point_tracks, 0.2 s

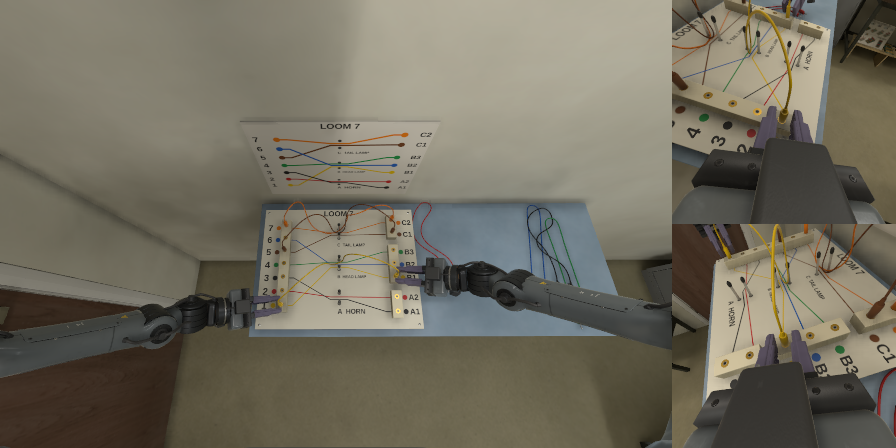R 187 147 800, -85 4 52, 17 -92 36, 23. L -167 223 770, 85 4 52, 18 92 -36, 23. Base. Head 0 69. Camera 861, 0 -36 -93
0: (444.4, 276.7, 0.738)
1: (399.5, 281.7, 0.793)
2: (400.8, 267.1, 0.808)
10: (228.6, 309.2, 0.707)
11: (275.1, 311.8, 0.763)
12: (273.5, 296.1, 0.778)
base: (0.000, 0.000, 0.000)
head: (0.000, 1.200)

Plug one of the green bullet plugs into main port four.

0: (451.3, 275.8, 0.726)
1: (405.3, 280.9, 0.781)
2: (406.5, 266.1, 0.797)
10: (221.2, 308.9, 0.695)
11: (269.0, 311.5, 0.750)
12: (267.5, 295.5, 0.766)
head: (0.002, 1.200)
